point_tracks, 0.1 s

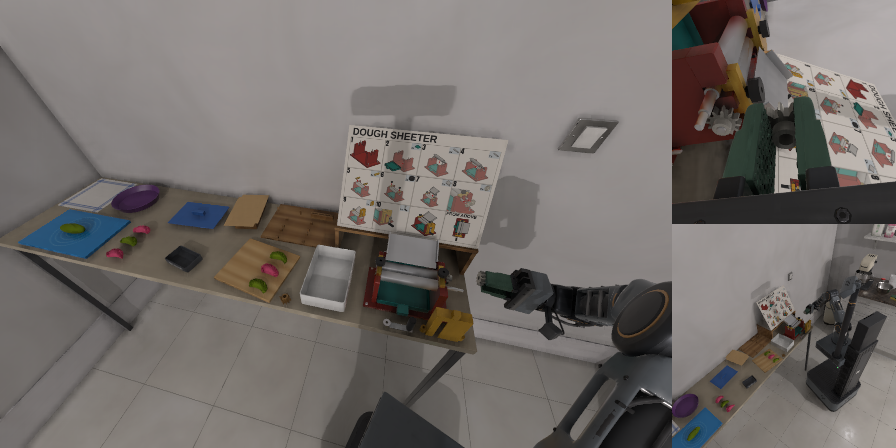R 362 139 580, -95 -22 22, 0 -72 -70, 17. Base. Head 33 44. Camera 669, 0 -72 -69
0: (545.5, 295.9, 0.554)
1: (484.5, 285.9, 0.593)
2: (491.2, 277.3, 0.568)
base: (0.000, 0.000, 0.000)
head: (0.580, 0.766)

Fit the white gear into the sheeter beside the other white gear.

0: (545.7, 296.1, 0.555)
1: (486.2, 284.2, 0.588)
2: (489.8, 279.6, 0.574)
